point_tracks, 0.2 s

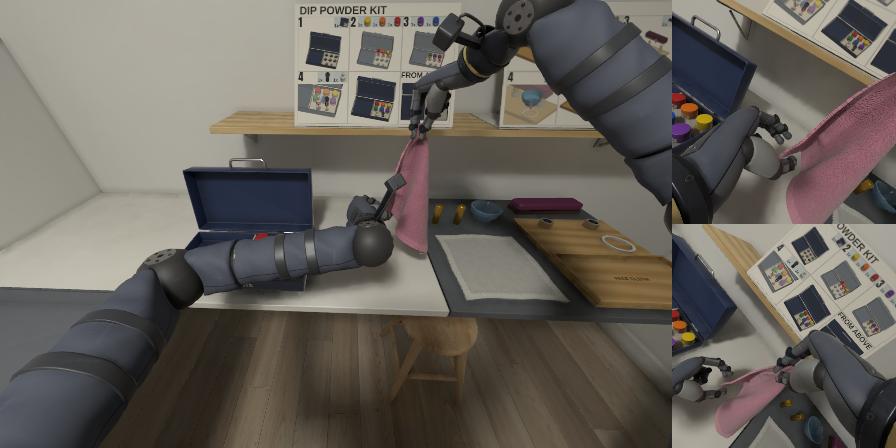R 169 -187 481, -7 70 71, -38 -68 63, 0, tips 12 40 125, 23 48 124, 7 52 127, -10 43 56, -22 42 51. L 111 -34 580, 63 -2 78, 69 48 -55, 26, tips 15 -26 124, 24 -67 125, 6 -68 125, -10 -40 66, -21 -39 60. Base. Head -4 36. Camera 498, 0 -81 -59
0: (440.0, 61.6, 0.395)
1: (420.5, 133.5, 0.474)
2: (414.6, 129.3, 0.487)
3: (0.012, 0.040, 0.125)
4: (0.023, 0.048, 0.124)
5: (0.007, 0.052, 0.127)
6: (-0.010, 0.043, 0.056)
7: (-0.022, 0.042, 0.051)
10: (352.3, 207.4, 0.487)
11: (387.7, 213.3, 0.568)
12: (372.8, 205.0, 0.593)
13: (0.015, -0.026, 0.124)
14: (0.024, -0.067, 0.125)
15: (0.006, -0.068, 0.125)
16: (-0.010, -0.040, 0.066)
17: (-0.021, -0.039, 0.060)
base: (0.000, 0.000, 0.000)
head: (-0.069, 0.634)

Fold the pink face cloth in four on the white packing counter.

0: (439.6, 61.4, 0.395)
1: (420.2, 133.4, 0.474)
2: (414.3, 129.2, 0.487)
3: (0.022, 0.087, 0.096)
4: (0.017, 0.030, 0.114)
5: (0.003, 0.026, 0.110)
6: (-0.010, 0.042, 0.056)
7: (-0.021, 0.042, 0.051)
10: (356.6, 207.7, 0.500)
11: (390.6, 213.4, 0.580)
12: (376.0, 205.3, 0.606)
15: (0.006, -0.067, 0.125)
16: (-0.010, -0.041, 0.065)
